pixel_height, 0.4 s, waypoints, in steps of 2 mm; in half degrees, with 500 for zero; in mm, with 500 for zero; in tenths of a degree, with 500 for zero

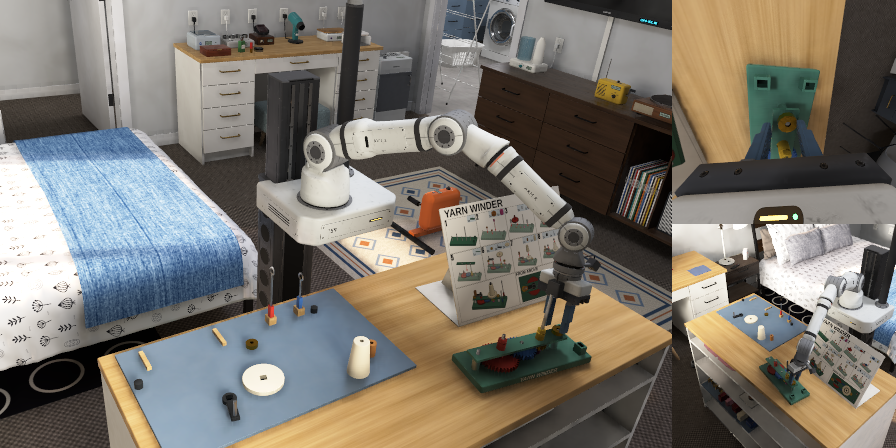R 588 864 1198, -4 98 -22, 56 -16 -81, 36. Base. Camera 1811, 4 47 88, 100 -8 0

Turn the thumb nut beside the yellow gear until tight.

R549324472500500500501 B500500500
